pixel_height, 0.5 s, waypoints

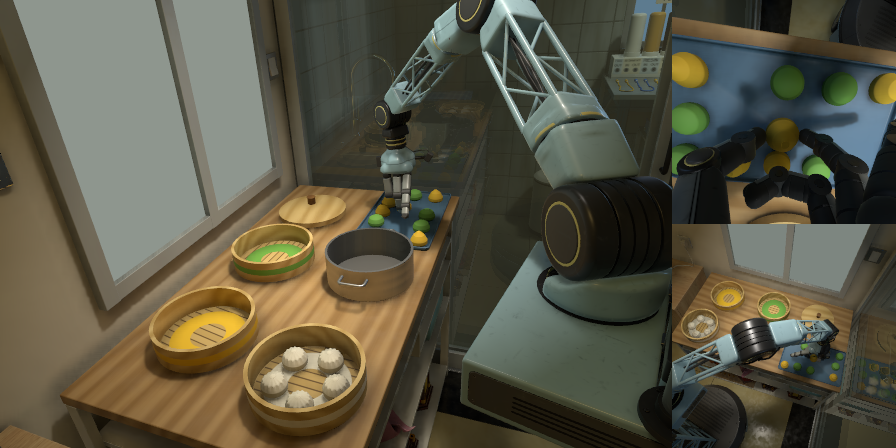R 157 599 1307, 9 99 -6, -30 -3 -95, 42, tips 0 -35 173, 30 127 155, 0 30 180, -30 -25 119. Camera 654, -4 45 89, 100 8 0

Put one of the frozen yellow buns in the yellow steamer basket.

R383190127500478500485t500510504i500501498m500495499r500500500
